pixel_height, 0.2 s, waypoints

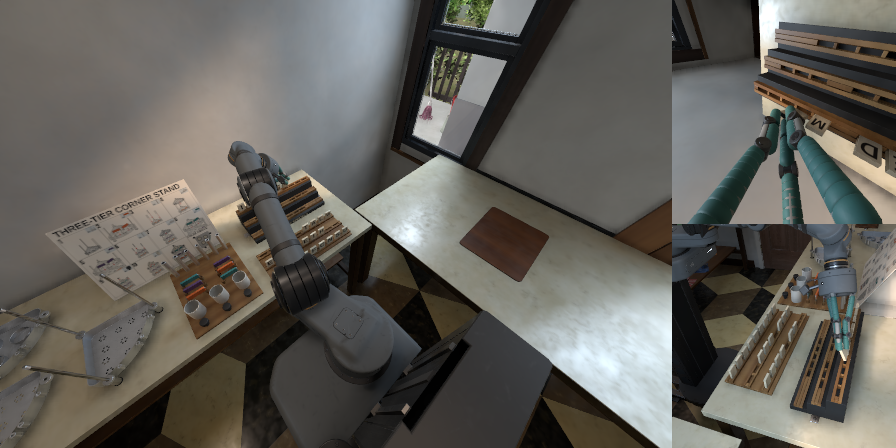R -235 662 834, 29 79 55, 13 53 -84, 10. Base. Camera 825, 0 76 65, 100 0 0

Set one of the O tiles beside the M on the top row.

R284180158500500500497 B500500500
